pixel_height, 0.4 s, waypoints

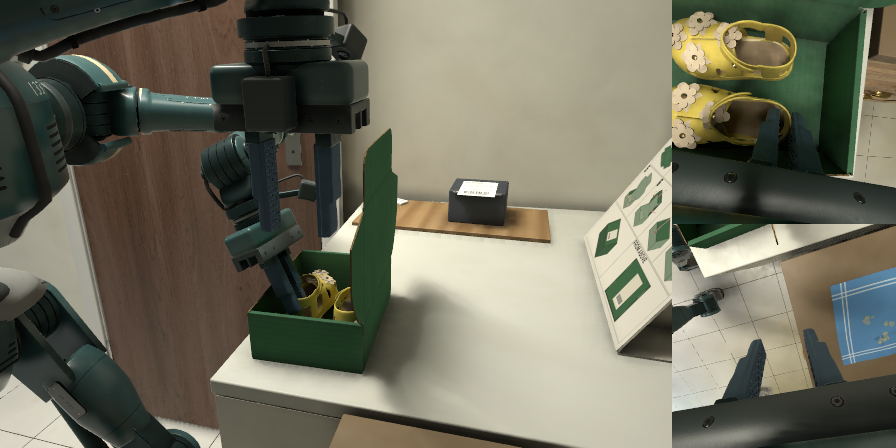R -35 129 385, 0 100 1, 94 0 -34, 40. L -66 326 608, 38 90 -21, -39 -5 -92, 11. Base. Camera 382, -1 33 94, 100 3 0

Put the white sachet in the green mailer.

R297216253 L295306047500500500513 B500500500
